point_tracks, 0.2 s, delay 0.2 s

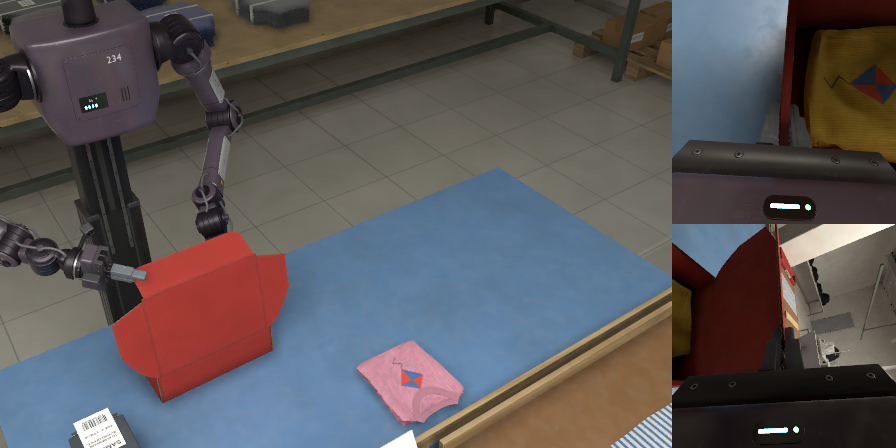R -421 115 1577, 98 21 7, 18 -58 -79, 3. L -252 190 1905, 33 94 11, -83 34 -45, 9. Base. Camera 1350, -1 -80 -60
0: (84.3, 264.5, 1.569)
1: (140.0, 278.8, 1.586)
2: (139.6, 273.3, 1.568)
10: (222.6, 253.0, 1.892)
11: (233.5, 298.1, 1.899)
12: (243.4, 293.8, 1.912)
base: (0.000, 0.000, 0.000)

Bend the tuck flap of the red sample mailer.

0: (85.7, 271.6, 1.588)
1: (140.7, 283.1, 1.594)
2: (139.6, 276.0, 1.578)
10: (222.4, 253.0, 1.892)
11: (233.8, 297.9, 1.899)
12: (242.8, 293.9, 1.911)
